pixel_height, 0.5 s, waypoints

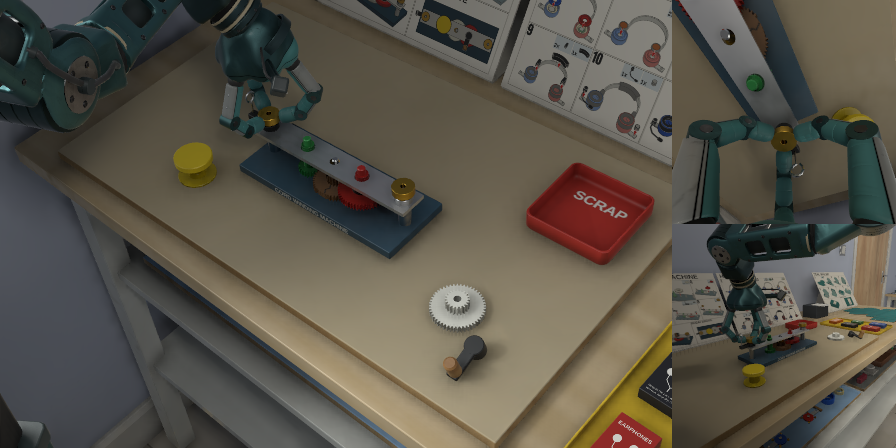R -160 820 962, 1 100 0, -99 1 15, 23, tips 0 -21 136, 18 10 135, -16 9 135. Base. Camera 894, -7 72 69, 100 9 0

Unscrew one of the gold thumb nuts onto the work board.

R269120074501613500504t500498500i501501500m498501500 B500500499
